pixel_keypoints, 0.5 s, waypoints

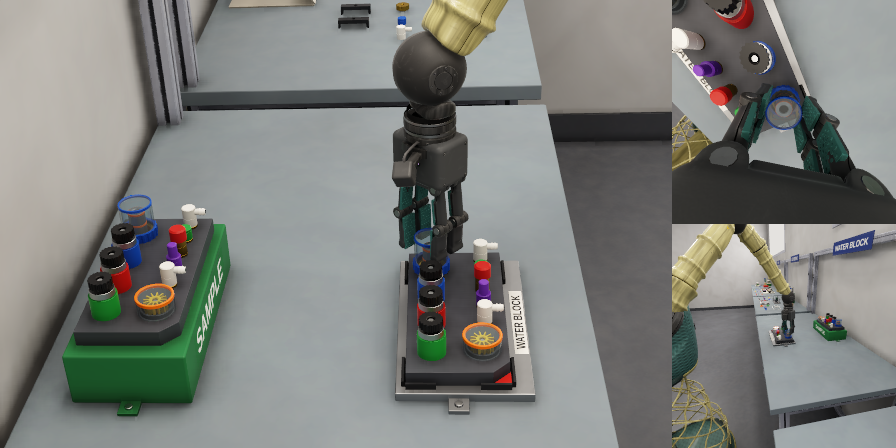R 121 15 1385, 5 86 51, -69 -34 64, 41. Camera 1684, -5 -85 -52

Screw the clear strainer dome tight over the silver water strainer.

R591392501604530500582500504
